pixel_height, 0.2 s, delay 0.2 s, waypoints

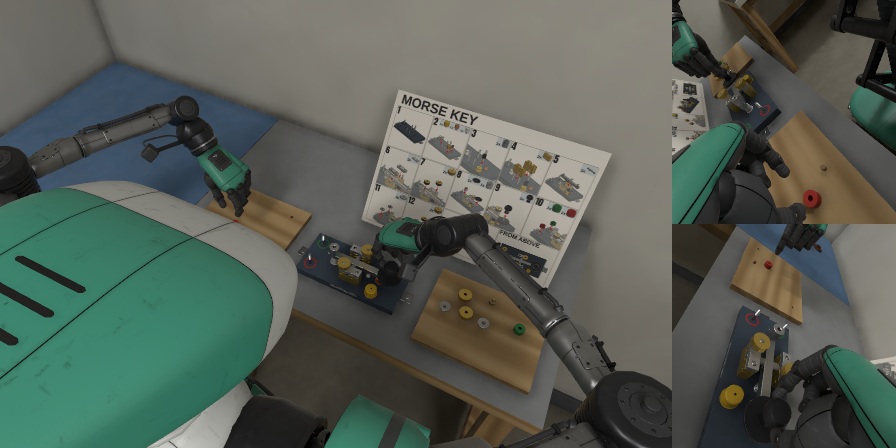R 113 765 536, 0 100 3, -70 -2 71, 12, tips 8 28 124, 22 66 125, 7 45 70, -10 42 62, -21 41 56. L -223 770 692, 0 100 0, -80 0 60, 17, tips 16 -25 125, 15 -69 125, 7 -44 74, -10 -40 66, -21 -39 59. Base. Camera 849, 0 77 64, 100 -1 0

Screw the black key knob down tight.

R391265084498500500502t509497500i492504500m500500499l500500499 L229206080500500500499t500499500i500501500m500499499r500499499l500500500 B500500500
